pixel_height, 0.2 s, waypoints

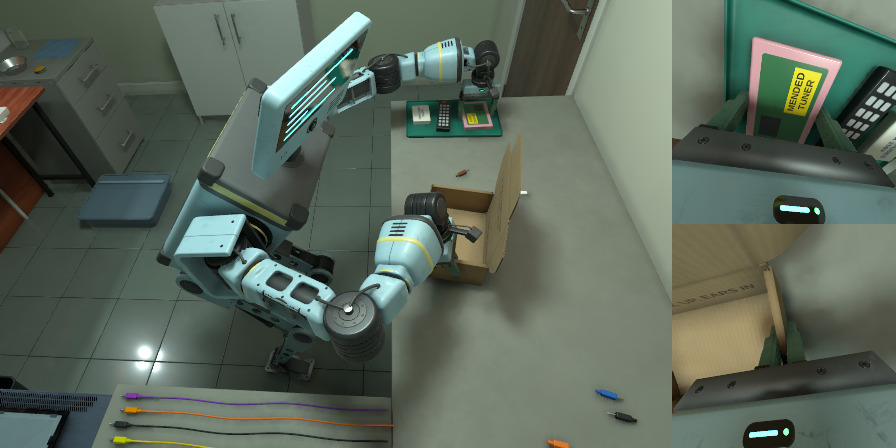R 208 875 582, 38 91 -13, -27 -2 -96, 9. L 393 906 1223, 0 100 0, -100 0 5, 91. Base. Camera 927, -7 76 65, 100 9 0

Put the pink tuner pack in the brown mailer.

R453272032496500501498 L475113020500500500498 B499500500
